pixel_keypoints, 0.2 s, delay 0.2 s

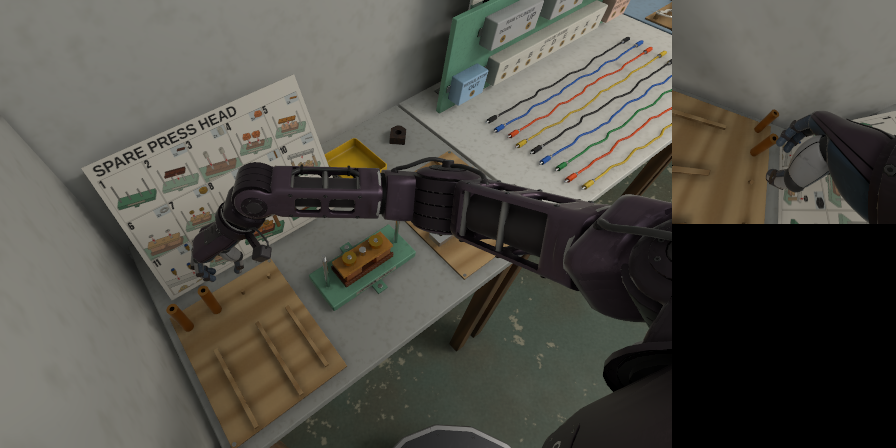R -194 82 708, 6 58 81, -98 17 -5, 31, tips 12 17 104, 20 61 105, 6 61 105, -8 34 55, -18 33 50. Base. Camera 741, -6 -58 -81

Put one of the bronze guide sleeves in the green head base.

R336534511375582513350595507t500500500r500500500l500500500 B500500500
